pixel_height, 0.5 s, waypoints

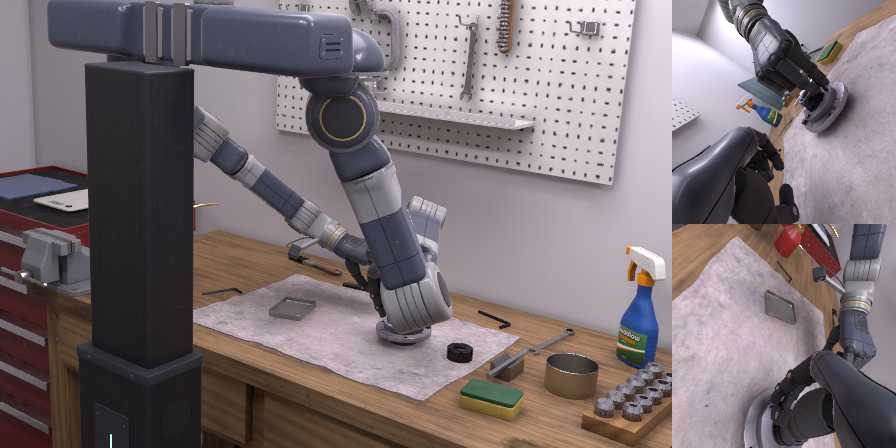R 130 606 1627, 16 99 3, -59 7 80, 0, tips 15 37 125, 24 52 125, 6 53 125, -10 42 58, -22 41 52. L 125 621 1788, 51 86 -1, -67 41 62, 8, tips 17 -31 106, 18 -64 107, 7 -44 74, -10 -40 66, -21 -39 59. Base. Camera 677, 1 26 97, 100 -4 0

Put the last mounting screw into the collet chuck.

R387310069500500501499t501507498i499497498m500497499r500499501l500500500 L380289057500500500501t500500500i500500500m500500500r500500500l500500500
